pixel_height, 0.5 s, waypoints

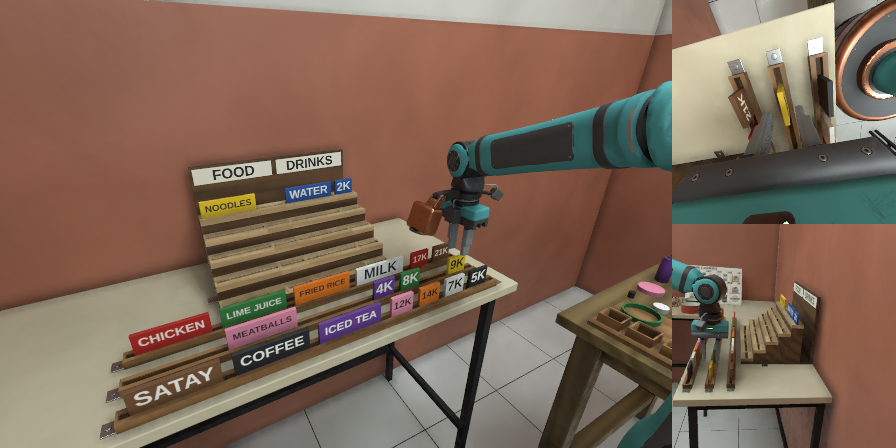R 302 393 739, 0 100 0, 45 0 -89, 32. Base. Camera 463, -1 40 92, 100 2 0

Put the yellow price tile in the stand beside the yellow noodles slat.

R455258034 B500500500
